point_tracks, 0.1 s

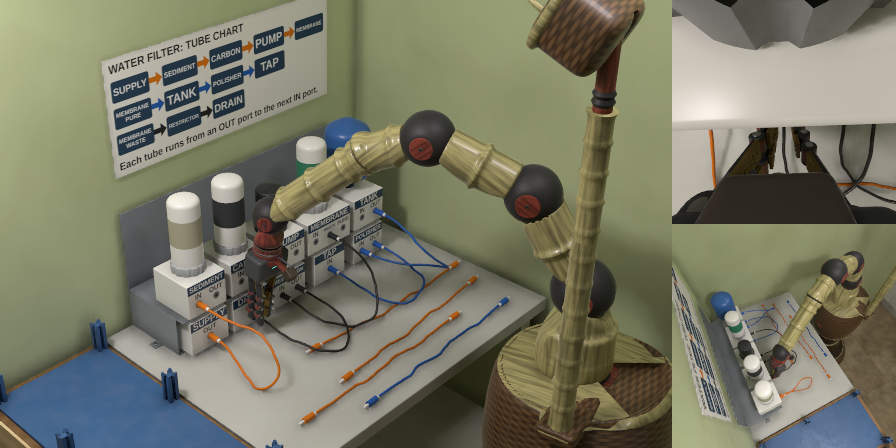R -172 202 2369, -11 80 59, 69 -37 63, 20. Camera 1418, 0 -87 -50
0: (264.3, 270.6, 2.298)
1: (254.1, 314.2, 2.356)
2: (266.8, 306.8, 2.382)

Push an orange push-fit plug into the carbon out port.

0: (272.9, 265.1, 2.270)
1: (262.0, 309.9, 2.326)
2: (273.8, 302.0, 2.354)
